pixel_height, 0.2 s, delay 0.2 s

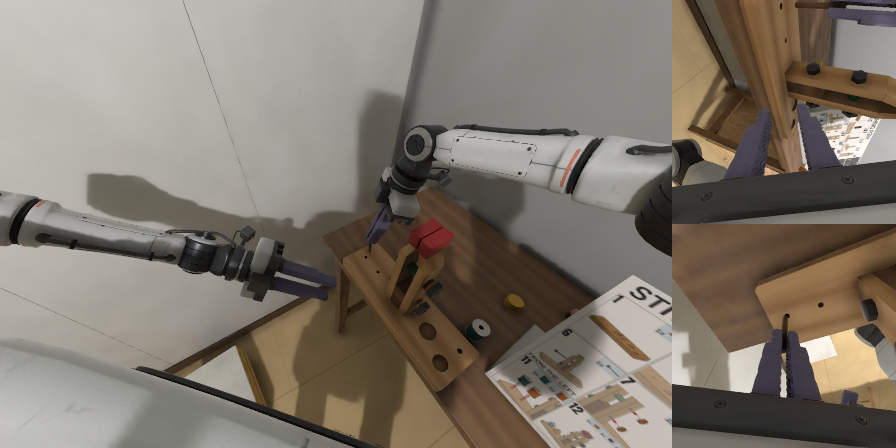R 93 447 373, -26 97 -2, 3 -1 -100, 6. L -21 459 238, 90 44 -4, 44 -86 25, 33. Base. Head 15 47. Camera 561, 0 73 68, 100 0 0

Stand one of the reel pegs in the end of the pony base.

R369240101500501500494 L325287102 B500500500 E500500
